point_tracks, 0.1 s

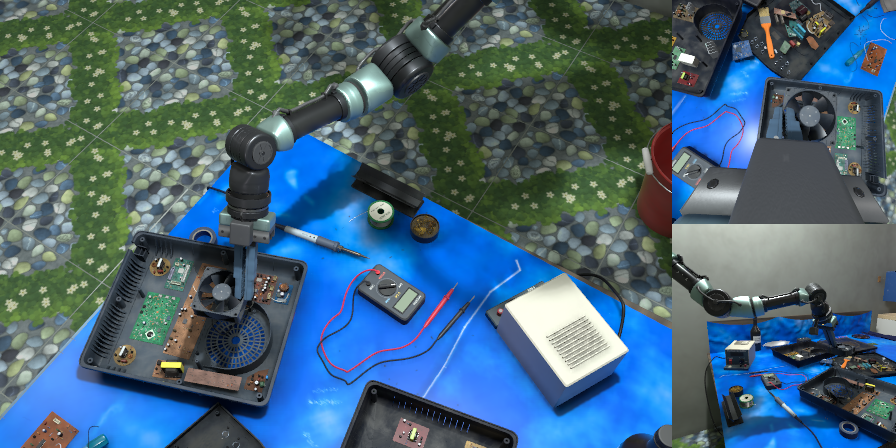R -149 109 1207, -9 92 39, -98 -15 14, 4. Camera 1916, -4 -54 -84
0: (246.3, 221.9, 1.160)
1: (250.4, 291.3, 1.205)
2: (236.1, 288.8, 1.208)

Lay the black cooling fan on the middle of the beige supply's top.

0: (245.6, 202.8, 1.112)
1: (249.0, 275.6, 1.157)
2: (236.5, 273.6, 1.159)
